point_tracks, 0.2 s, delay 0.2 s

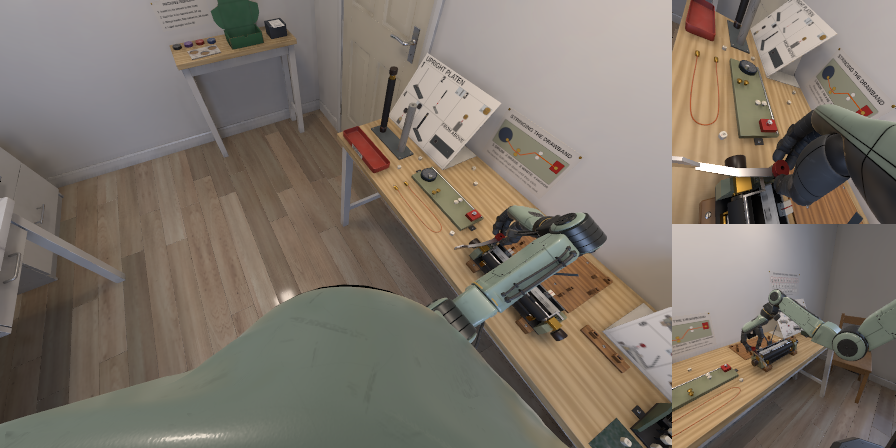R 514 38 798, 0 54 84, 23 -82 52, 14, tips 13 39 148, 31 72 149, 8 73 150, -13 52 67. Base. Camera 801, 0 -54 -84
0: (524.4, 213.3, 0.697)
1: (501.1, 240.0, 0.789)
2: (499.9, 230.7, 0.807)
3: (0.013, 0.039, 0.148)
4: (0.031, 0.072, 0.149)
5: (0.008, 0.073, 0.150)
6: (-0.013, 0.052, 0.067)
base: (0.000, 0.000, 0.000)

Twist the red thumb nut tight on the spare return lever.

0: (524.5, 213.0, 0.696)
1: (501.2, 240.3, 0.787)
2: (500.0, 230.0, 0.807)
3: (0.014, 0.037, 0.148)
4: (0.031, 0.073, 0.149)
5: (0.008, 0.074, 0.150)
6: (-0.013, 0.051, 0.068)
